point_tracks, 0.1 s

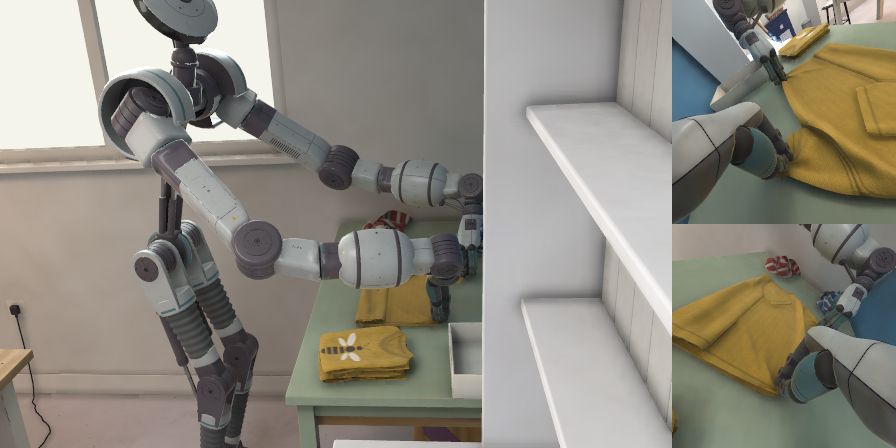R 272 243 1824, 7 94 34, 16 -35 92, 0, tips 19 53 152, 31 61 154, 4 58 153. L 393 142 2069, 6 94 35, 16 -35 92, 0, tips 20 -55 152, 31 -62 155, 5 -57 153. Base. Camera 1685, -7 -93 -35
0: (436.4, 273.1, 1.783)
1: (437.3, 316.0, 1.814)
2: (437.4, 312.5, 1.833)
3: (0.019, 0.053, 0.152)
4: (0.031, 0.061, 0.154)
5: (0.004, 0.058, 0.153)
10: (465.6, 233.0, 2.027)
11: (465.3, 268.6, 2.078)
12: (465.4, 271.4, 2.060)
13: (0.020, -0.055, 0.152)
14: (0.031, -0.062, 0.155)
15: (0.005, -0.057, 0.153)
base: (0.000, 0.000, 0.000)

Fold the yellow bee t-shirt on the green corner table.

0: (436.7, 274.5, 1.784)
1: (437.6, 317.4, 1.816)
2: (437.7, 313.9, 1.834)
3: (0.025, 0.082, 0.139)
4: (0.028, 0.041, 0.145)
5: (0.006, 0.050, 0.149)
10: (465.8, 234.4, 2.028)
11: (465.4, 269.9, 2.080)
12: (465.5, 272.7, 2.061)
13: (0.025, -0.081, 0.140)
14: (0.028, -0.041, 0.145)
15: (0.006, -0.051, 0.149)
